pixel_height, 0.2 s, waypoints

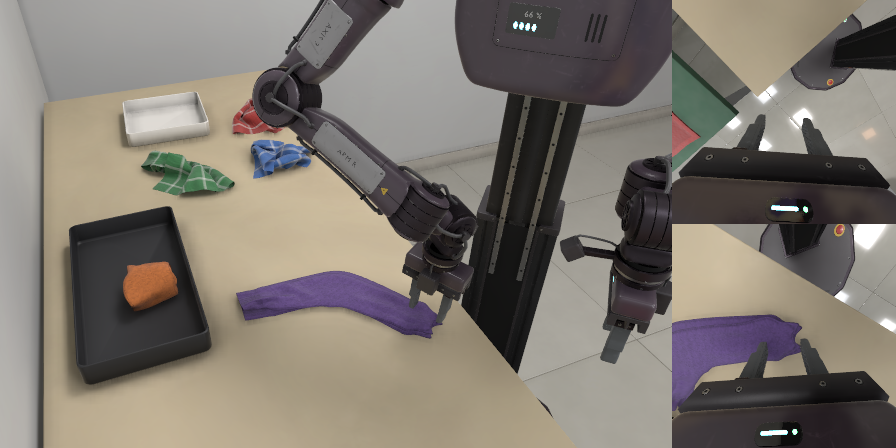R 169 760 765, -8 100 5, 82 9 -57, 47. L 392 622 565, 0 100 0, 39 0 92, 52. Base. Camera 803, 0 60 80, 100 0 0

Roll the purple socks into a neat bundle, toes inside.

R426307043500500499500 L610338181500500500500 B500500500
